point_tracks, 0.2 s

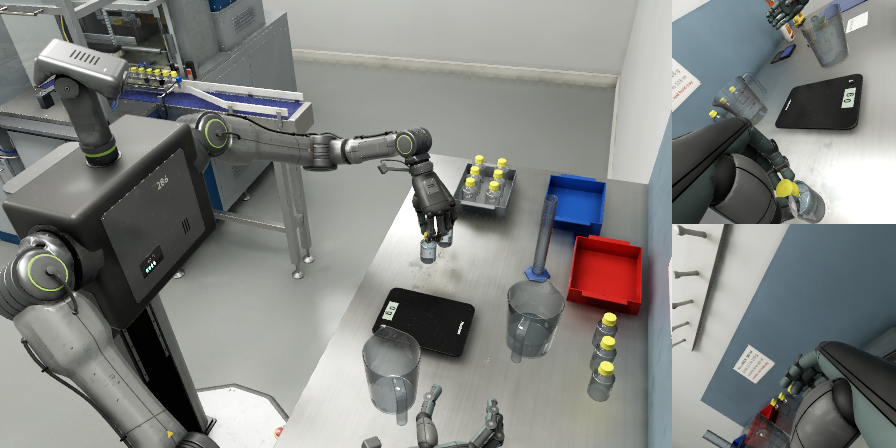R 220 307 980, 39 -59 70, 92 19 -35, 77, tips 18 8 148, 25 103 149, 5 104 149, -15 104 145, -33 106 130. L 245 26 1513, 9 78 62, -37 -55 75, 16, tips 18 -39 148, 25 -73 149, 4 -73 149, -15 -68 145, -32 -70 130. Camera 1073, -8 -78 -62
0: (444.3, 461.9, 0.896)
1: (434.5, 391.9, 0.997)
2: (490.6, 408.6, 0.963)
3: (0.018, 0.008, 0.148)
4: (0.025, 0.103, 0.149)
5: (0.005, 0.104, 0.149)
6: (-0.015, 0.104, 0.145)
7: (-0.033, 0.106, 0.130)
10: (427.2, 196.3, 1.439)
11: (423.3, 229.0, 1.527)
12: (429.9, 236.5, 1.500)
13: (0.018, -0.039, 0.148)
14: (0.025, -0.073, 0.149)
15: (0.004, -0.073, 0.149)
16: (-0.015, -0.068, 0.145)
17: (-0.032, -0.070, 0.130)

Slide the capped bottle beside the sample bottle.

0: (444.5, 462.0, 0.896)
1: (434.5, 391.9, 0.998)
2: (490.9, 408.7, 0.963)
10: (427.3, 196.7, 1.440)
11: (424.7, 230.9, 1.522)
12: (428.5, 235.3, 1.507)
13: (0.021, -0.070, 0.136)
14: (0.024, -0.056, 0.142)
15: (0.005, -0.061, 0.144)
